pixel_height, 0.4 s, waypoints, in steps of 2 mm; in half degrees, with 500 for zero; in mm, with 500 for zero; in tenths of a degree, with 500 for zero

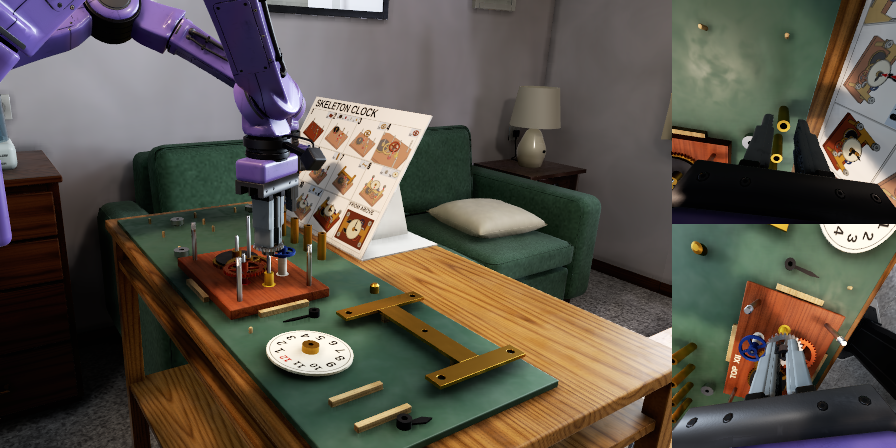R -95 277 817, 0 100 0, -46 0 -89, 12. L -100 311 1112, 0 100 0, 84 0 54, 28. Base. Camera 1179, 1 30 95, 100 -3 0

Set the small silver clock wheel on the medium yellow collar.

R268240447500500500488 L282210428 B500500500
